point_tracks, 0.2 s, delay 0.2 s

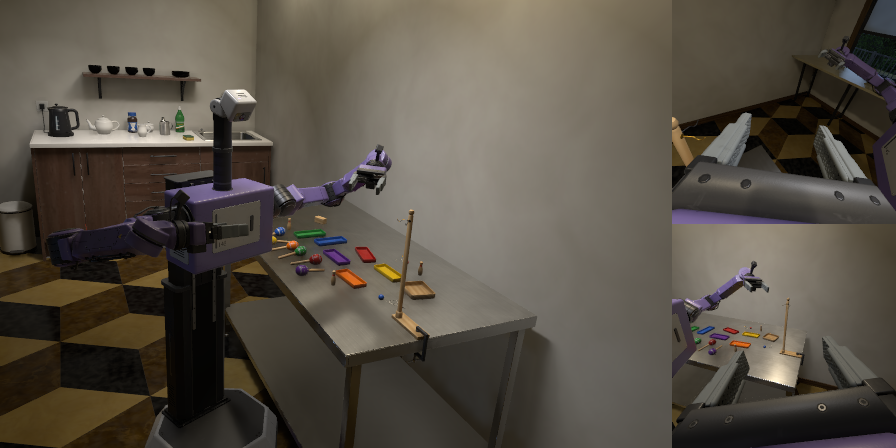R -253 13 1270, 76 -8 65, 65 2 -76, 94. L 94 -119 1712, -29 51 -81, -96 -16 25, 81. Base. Camera 1669, 7 -95 -31
0: (184.9, 232.9, 1.193)
1: (220.1, 227.7, 1.314)
2: (243.4, 229.1, 1.227)
10: (372.1, 171.2, 1.810)
11: (348.8, 184.6, 1.725)
12: (378.5, 188.9, 1.700)
base: (0.000, 0.000, 0.000)

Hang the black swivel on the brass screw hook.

0: (184.9, 233.0, 1.193)
1: (220.2, 227.7, 1.313)
2: (243.4, 229.1, 1.227)
10: (368.8, 186.0, 1.833)
11: (357.7, 213.3, 1.762)
12: (383.7, 214.0, 1.768)
